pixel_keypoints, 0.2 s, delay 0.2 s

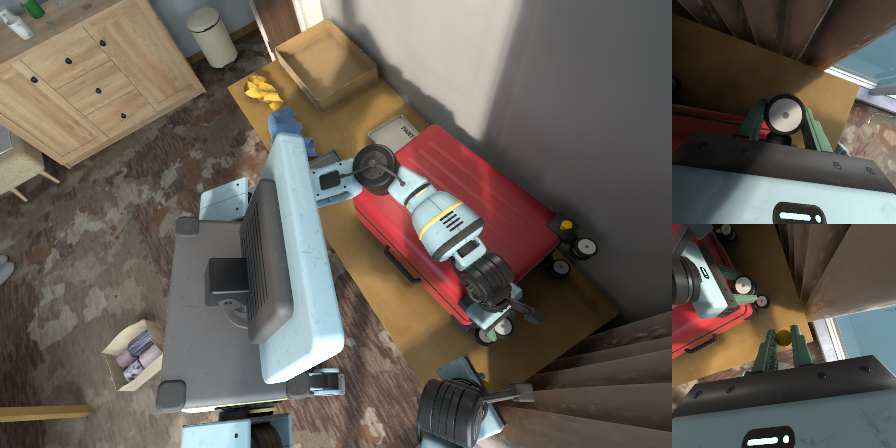R 269 297 653, 55 20 81, 39 80 -46, 19. L 375 234 814, 41 65 64, -78 62 -12, 47. Base. Camera 1068, -17 -43 -89

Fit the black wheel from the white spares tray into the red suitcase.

R629759500642732493648748507 L653607502652660503669636502
